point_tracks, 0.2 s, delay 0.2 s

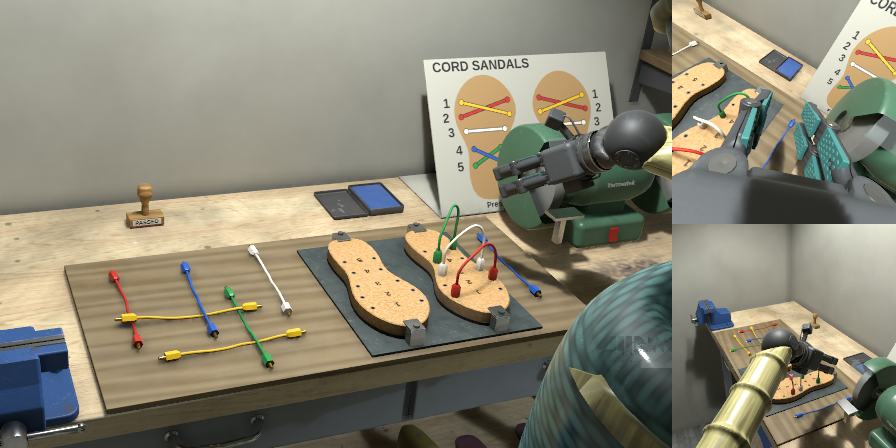R 296 -77 1564, -59 19 78, 74 -26 63, 41. Camera 1652, 8 -89 -46
0: (573.9, 157.9, 1.470)
1: (504.2, 180.3, 1.544)
2: (527.3, 171.9, 1.583)

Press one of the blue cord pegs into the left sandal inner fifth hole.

0: (549.6, 172.4, 1.485)
1: (491.5, 176.9, 1.584)
2: (522.6, 173.3, 1.607)
